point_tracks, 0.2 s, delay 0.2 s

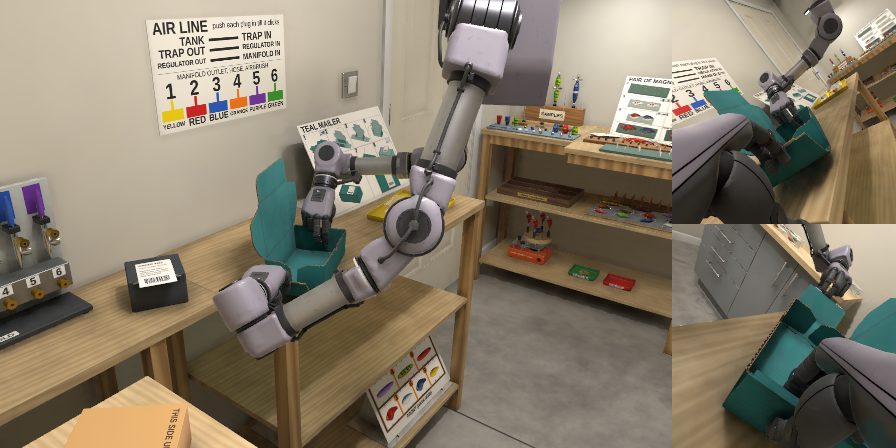R -30 43 1480, 0 93 37, -26 35 -90, 3, tips 16 33 124, 21 51 125, 5 51 124, -12 43 55, -28 40 51. L -115 160 1149, 8 58 81, -12 81 -57, 56, tips 15 -11 124, 24 -83 125, 5 -82 125, -11 -40 66, -27 -38 60. Base. Camera 638, 0 -93 -38
0: (323.2, 196.0, 1.436)
1: (324.6, 237.8, 1.490)
2: (322.1, 241.1, 1.469)
3: (0.016, 0.033, 0.124)
4: (0.021, 0.051, 0.125)
5: (0.005, 0.051, 0.124)
6: (-0.012, 0.043, 0.055)
7: (-0.028, 0.040, 0.051)
10: (268.0, 271.3, 1.052)
11: (275.1, 318.7, 1.127)
12: (281.7, 285.3, 1.171)
13: (0.015, -0.011, 0.124)
14: (0.024, -0.083, 0.125)
15: (0.005, -0.082, 0.125)
16: (-0.011, -0.040, 0.066)
17: (-0.027, -0.038, 0.060)
base: (0.000, 0.000, 0.000)

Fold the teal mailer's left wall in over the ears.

0: (323.3, 199.4, 1.439)
1: (324.8, 241.2, 1.491)
2: (322.6, 244.1, 1.473)
3: (0.019, 0.065, 0.109)
4: (0.020, 0.035, 0.117)
5: (0.005, 0.037, 0.116)
6: (-0.012, 0.043, 0.056)
10: (273.4, 244.9, 1.081)
11: (280.6, 293.3, 1.155)
12: (288.3, 261.4, 1.199)
15: (0.005, -0.084, 0.125)
17: (-0.027, -0.038, 0.059)
